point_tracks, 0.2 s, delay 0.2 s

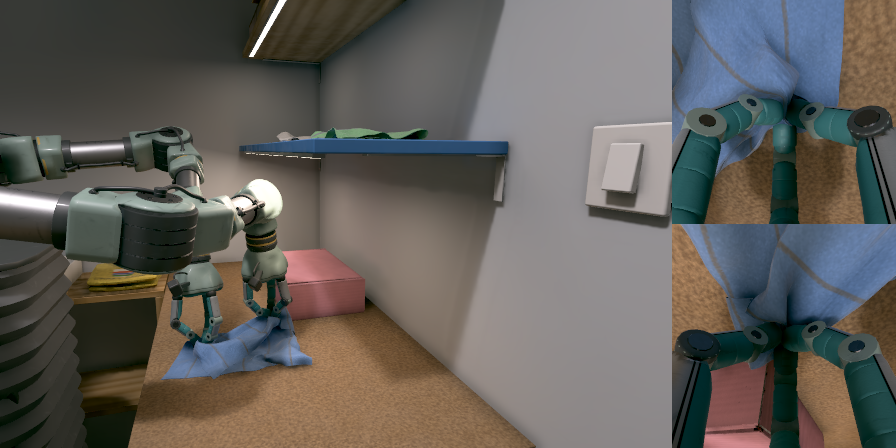R -137 183 875, 5 93 36, -85 -15 51, 0, tips 0 -10 143, 5 4 143, -5 4 143. L -255 223 808, 11 99 0, -90 10 -42, 2, tips 0 10 143, 8 -4 143, -8 -4 143. Base. Camera 385, 1 -99 -17
0: (263.0, 258.7, 0.832)
1: (273.2, 311.8, 0.870)
2: (265.8, 309.3, 0.880)
3: (0.000, -0.010, 0.143)
4: (0.005, 0.004, 0.143)
5: (-0.005, 0.004, 0.143)
10: (195.7, 276.7, 0.808)
11: (196.4, 339.9, 0.803)
12: (208.4, 337.4, 0.813)
13: (0.000, 0.010, 0.143)
14: (0.008, -0.004, 0.143)
15: (-0.008, -0.004, 0.143)
base: (0.000, 0.000, 0.000)

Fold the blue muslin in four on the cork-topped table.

0: (258.3, 254.7, 0.861)
1: (269.2, 307.2, 0.896)
2: (258.1, 303.4, 0.912)
3: (0.000, 0.006, 0.134)
4: (-0.015, -0.009, 0.126)
5: (0.015, -0.009, 0.126)
10: (195.1, 274.2, 0.825)
11: (194.2, 336.4, 0.819)
12: (209.0, 333.4, 0.831)
13: (0.000, -0.006, 0.134)
14: (-0.013, 0.008, 0.127)
15: (0.013, 0.007, 0.127)
